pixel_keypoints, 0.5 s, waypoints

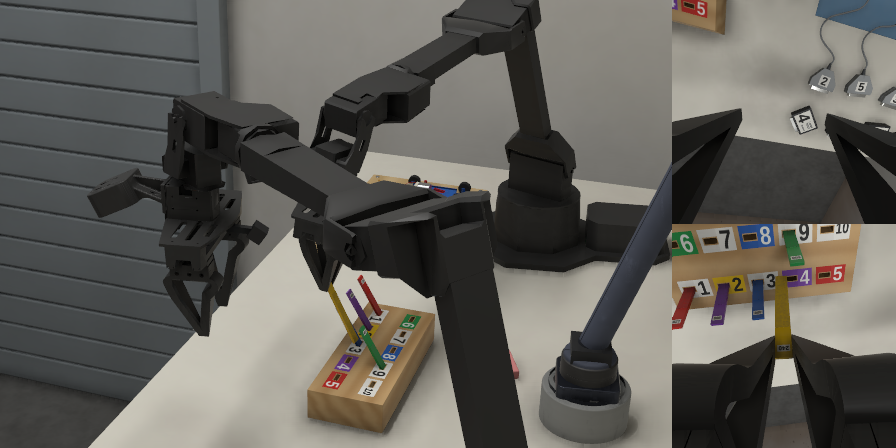R -14 65 1318, -13 91 40, -37 33 -87, 11. L -127 86 1129, 0 93 38, -18 37 -91, 66. Camera 744, 0 -91 -42

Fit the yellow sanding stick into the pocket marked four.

R493451494483587491475597497 L369461500362656500385600500
